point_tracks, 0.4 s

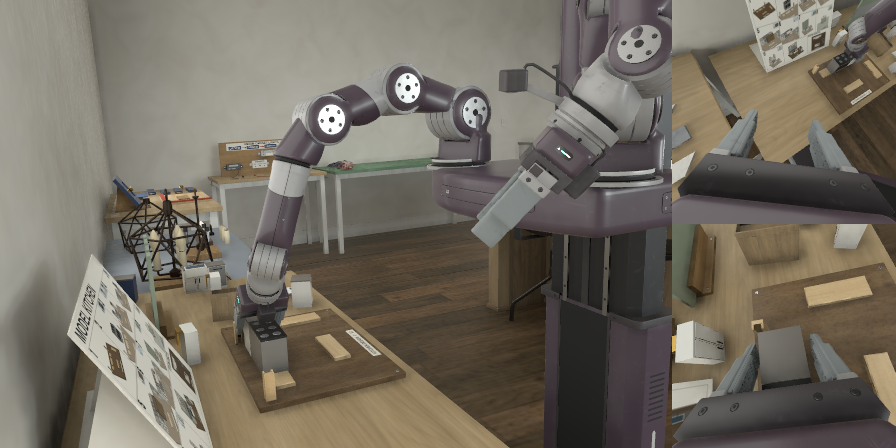R -166 210 1127, -20 64 74, 93 -12 35, 71. L 175 0 601, -59 73 35, 32 -19 93, 71. Base. Camera 1276, -5 -98 -19
0: (262.4, 291.0, 1.038)
1: (235.6, 325.7, 1.111)
2: (277.6, 317.9, 1.143)
10: (568.2, 139.5, 0.559)
11: (491.5, 215.5, 0.643)
12: (487.6, 231.2, 0.559)
base: (0.000, 0.000, 0.000)

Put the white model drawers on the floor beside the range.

0: (262.6, 271.2, 1.030)
1: (236.1, 307.0, 1.104)
2: (278.6, 299.9, 1.135)
10: (568.7, 139.7, 0.558)
11: (491.8, 215.6, 0.643)
12: (488.0, 231.3, 0.558)
